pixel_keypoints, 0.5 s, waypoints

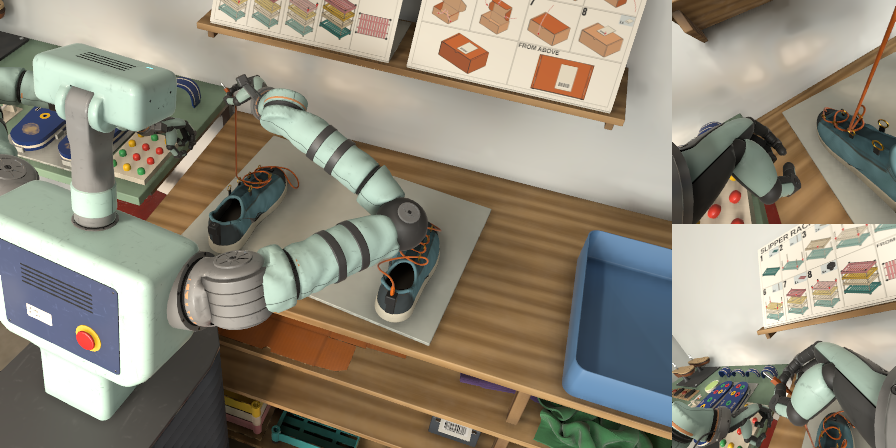R -215 -259 1335, -86 6 50, 34 -65 68, 0, tips 14 31 90, 16 45 92, 6 38 53. L -339 -163 1537, 30 78 55, -40 63 -67, 5, tips 14 -27 90, 15 -53 92, 6 -36 62. Base. Camera 1123, 5 -72 -70

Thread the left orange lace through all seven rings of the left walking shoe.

R467281435413296444420285446t502515491i503486489m500500501 L330325500351397502355390499t500500500i500500500m499500500 B500501500
